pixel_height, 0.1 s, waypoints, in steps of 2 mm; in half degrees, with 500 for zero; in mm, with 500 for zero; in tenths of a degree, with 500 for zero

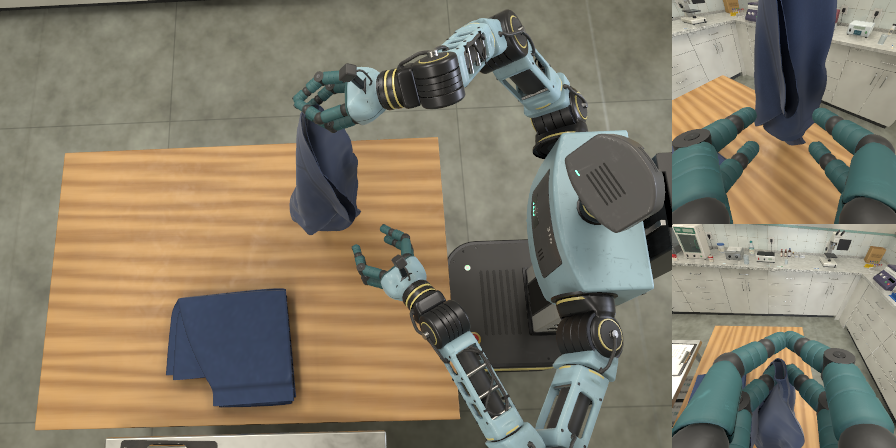R -89 930 489, -90 43 6, 2 -8 100, 0, tips 19 -3 130, 19 6 133, -19 6 133, -19 -7 133. L 16 1211 331, -54 38 75, 81 0 58, 50, tips 19 33 131, 19 -33 131, -19 -33 131, -19 33 131. Base. Camera 2420, -5 95 30, 100 5 0

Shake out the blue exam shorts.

R308105745500499500500t500527480i500456462m500456462r500545461 L372245604501501500501t500500500i500500500m500499500r500500500 B501501500
